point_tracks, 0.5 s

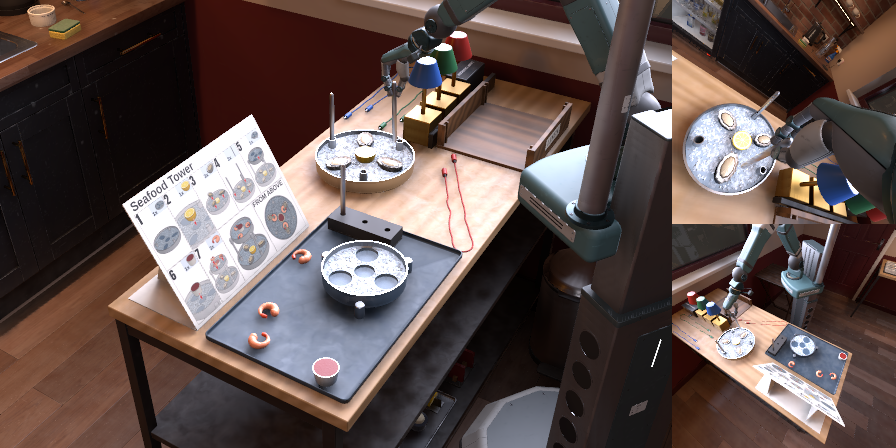R 145 -330 2003, 1 81 59, -72 -41 56, 2, tips 15 37 124, 25 53 126, 6 56 125. Base. Camera 2016, -1 -80 -60
0: (395.6, 44.4, 1.932)
1: (397.2, 91.2, 1.997)
2: (390.3, 88.3, 2.009)
3: (0.015, 0.037, 0.124)
4: (0.025, 0.053, 0.126)
5: (0.006, 0.056, 0.125)
base: (0.000, 0.000, 0.000)

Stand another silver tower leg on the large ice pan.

0: (402.3, 39.7, 2.000)
1: (403.0, 85.0, 2.066)
2: (397.6, 82.3, 2.078)
3: (0.016, 0.044, 0.122)
4: (0.023, 0.049, 0.124)
5: (0.006, 0.053, 0.123)
